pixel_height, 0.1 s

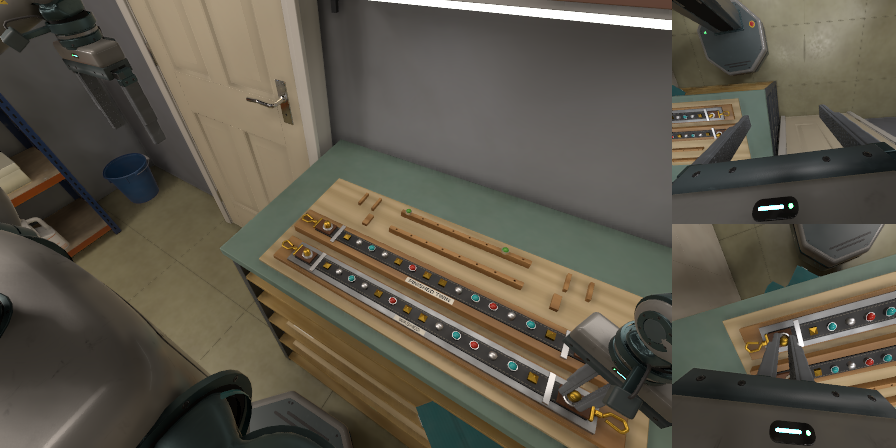R 340 605 144, 1 100 0, -52 0 86, 16. L -441 332 593, 0 100 0, -86 0 51, 128. Base. Camera 666, -6 74 67, 100 8 0

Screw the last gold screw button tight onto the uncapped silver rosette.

R576395060500569501484 L135127334500500500500 B500500500
